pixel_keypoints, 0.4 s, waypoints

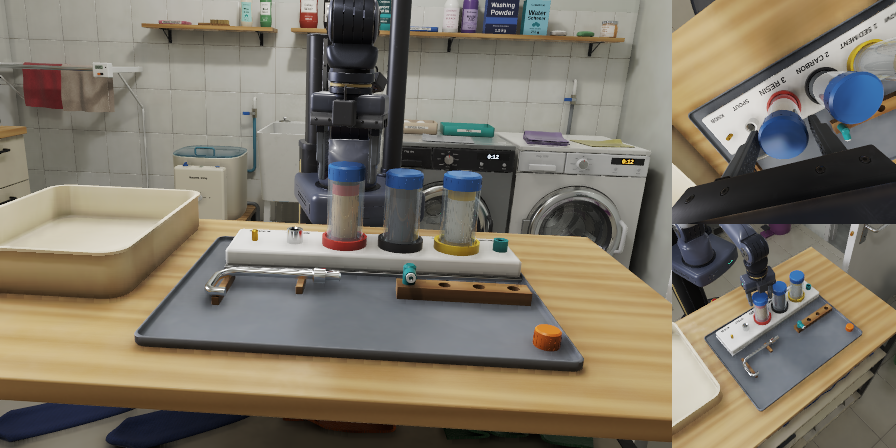R 18 -79 859, -3 96 28, 97 10 -23, 67. Camera 318, 3 -96 -28

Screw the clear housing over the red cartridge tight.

R513304500485419499535425500
